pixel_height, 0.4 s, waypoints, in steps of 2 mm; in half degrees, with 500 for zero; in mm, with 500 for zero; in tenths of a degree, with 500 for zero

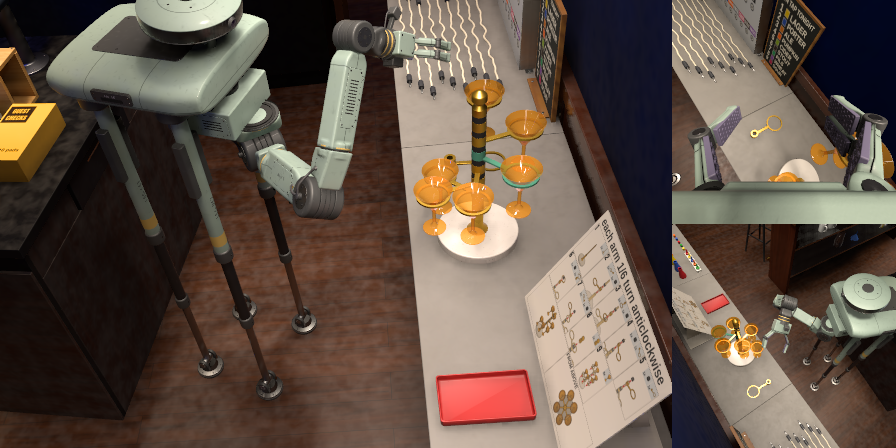R 100 959 1510, 67 56 48, 73 -36 -58, 104. Base. Camera 2209, -9 70 71, 99 12 0

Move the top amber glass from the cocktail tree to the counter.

R458061632532541493500 B500500500
